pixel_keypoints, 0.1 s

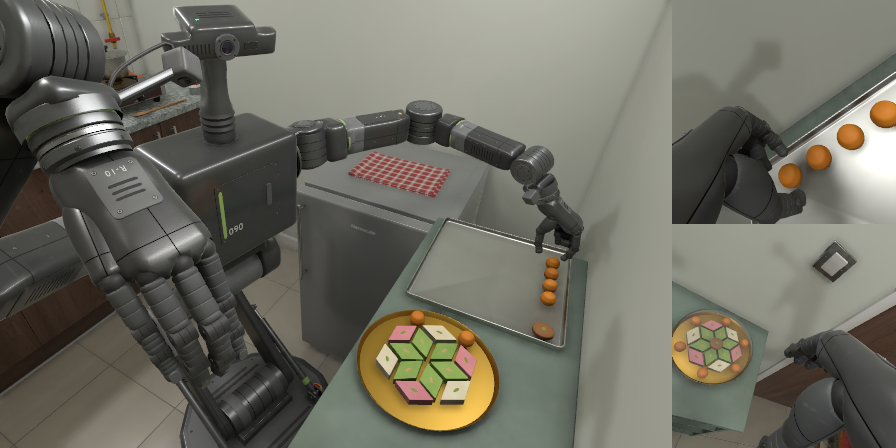R -125 74 339, -2 82 57, 75 38 -53, 96, tips 15 -12 123, 21 106 124, 4 106 125, -13 107 122, -28 104 102. L 517 68 964, -3 82 57, -87 -30 39, 24, tips 15 -19 125, 15 -74 125, 6 -43 74, -10 -40 66, -21 -39 59. Base. Camera 655, 2 -82 -57

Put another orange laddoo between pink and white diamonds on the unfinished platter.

R318444500317583500394686500 L738475509712533508729541511t500500500i500501500m500500500r500500500l500500500 B500500500
